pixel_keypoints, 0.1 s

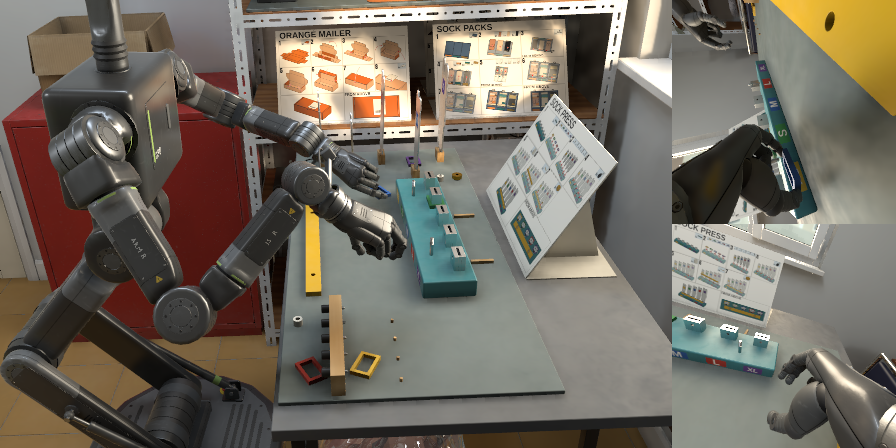R 79 50 1295, 14 67 73, 98 3 -21, 46, tips 15 16 124, 23 77 125, 6 77 126, -10 40 66, -21 39 60. L 107 -86 1710, 81 36 47, -30 -44 84, 34, tips 16 -13 124, 15 -79 125, 6 -45 63, -10 -42 56, -22 -42 51. Base. Camera 807, -4 -87 -48

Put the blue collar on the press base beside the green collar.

R533474500524536499555538500t500500500i500500500l500500500 L514412470552438462556447468t501483498i502516498m500500500r500500500l500500500 B500500500
